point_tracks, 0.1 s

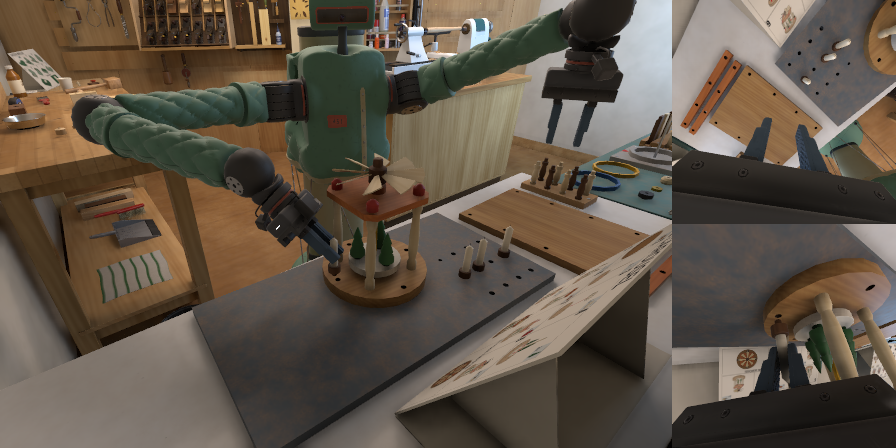R -4 53 678, 72 69 11, 33 -48 82, 12. L 432 -163 700, 2 86 50, -90 -21 39, 35. Camera 1287, -2 -87 -50
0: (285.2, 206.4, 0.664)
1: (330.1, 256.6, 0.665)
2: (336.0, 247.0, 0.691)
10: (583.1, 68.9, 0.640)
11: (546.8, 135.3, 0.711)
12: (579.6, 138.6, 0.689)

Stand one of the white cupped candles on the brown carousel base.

0: (287.1, 207.0, 0.664)
1: (333.2, 255.3, 0.669)
2: (336.8, 249.4, 0.685)
10: (582.6, 68.3, 0.640)
11: (546.4, 134.7, 0.711)
12: (579.2, 138.0, 0.690)
